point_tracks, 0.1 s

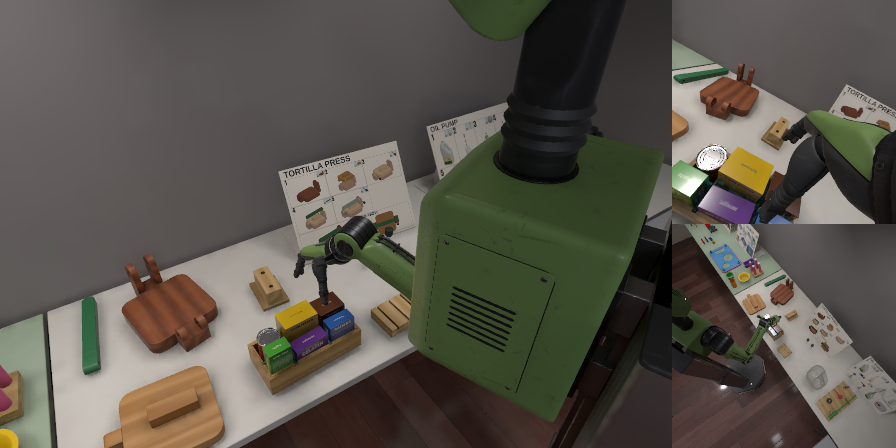R -58 141 1036, -13 84 52, -57 -50 66, 96, tips 15 -11 123, 23 100 126, 6 105 125, -10 40 66. Base. Camera 1668, -3 -81 -59
0: (315.9, 241.4, 0.973)
1: (323.8, 298.9, 0.998)
2: (297.4, 269.6, 1.074)
3: (0.015, -0.011, 0.123)
4: (0.023, 0.100, 0.126)
5: (0.006, 0.105, 0.125)
6: (-0.010, 0.040, 0.066)
base: (0.000, 0.000, 0.000)

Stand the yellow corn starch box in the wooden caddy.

done
